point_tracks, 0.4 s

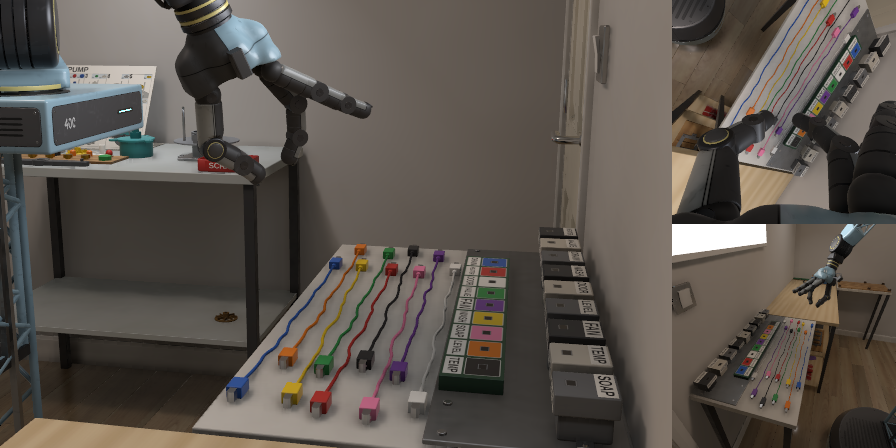R -79 -81 1047, 36 81 47, 84 -50 23, 24, tips 0 -25 176, 30 121 160, 0 22 178, -30 121 160. Base. Camera 394, 0 -97 -22
0: (228.5, 67.3, 0.991)
1: (254.1, 164.6, 1.042)
2: (284.9, 147.3, 1.052)
3: (0.000, -0.025, 0.176)
4: (0.030, 0.121, 0.160)
5: (0.000, 0.022, 0.178)
6: (-0.030, 0.121, 0.160)
base: (0.000, 0.000, 0.000)

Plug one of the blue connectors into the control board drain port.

0: (264.4, 93.6, 1.047)
1: (292.8, 177.0, 1.114)
2: (323.5, 162.8, 1.107)
3: (0.000, -0.026, 0.176)
4: (0.030, 0.126, 0.157)
5: (0.000, 0.023, 0.178)
6: (-0.030, 0.126, 0.157)
